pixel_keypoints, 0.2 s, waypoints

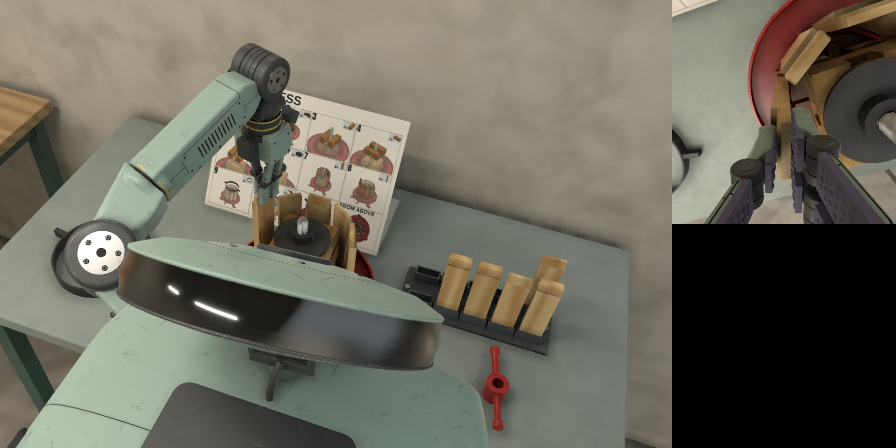R -129 -62 1161, -6 70 71, 80 46 -39, 8. Base. Camera 1068, 6 -69 -72

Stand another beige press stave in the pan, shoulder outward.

R427370502424445501433452504 B500500500
